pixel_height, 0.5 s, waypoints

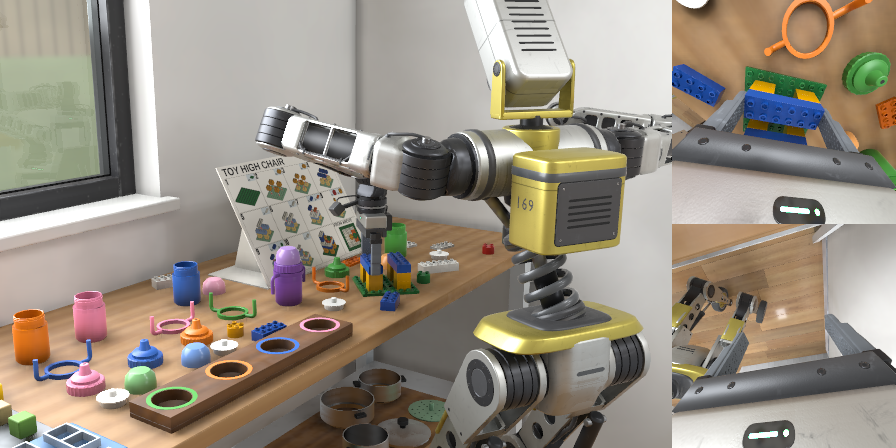R 512 376 1771, 0 100 0, 57 0 82, 107. L 76 487 1669, 0 100 0, -16 0 99, 95. Base. Camera 545, 0 23 97, 100 0 0

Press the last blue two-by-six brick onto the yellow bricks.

R553204169500500500500 L370261060500501500512 B500500500
